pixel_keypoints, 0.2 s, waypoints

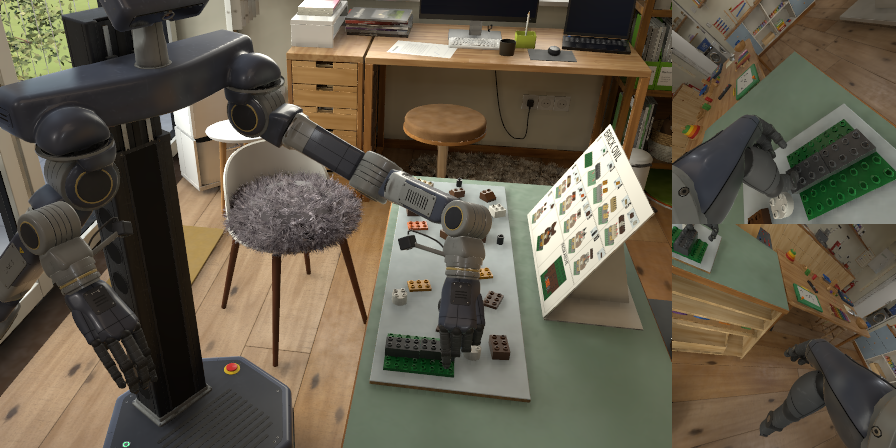R -331 214 1018, 0 86 52, 76 33 -55, 96, tips 15 -12 123, 21 106 124, 4 106 125, -13 107 122, -28 104 102. L 199 228 1153, 1 86 52, 16 -51 84, 24, tips 15 -20 124, 16 -74 125, 7 -43 74, -10 -40 64, -22 -39 58. Base. Camera 1601, 0 -86 -51

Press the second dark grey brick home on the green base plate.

R277612500270677500313727499 L613624511608688512607716508t499500500i500500500m500500499r500500502l500500501 B500500499
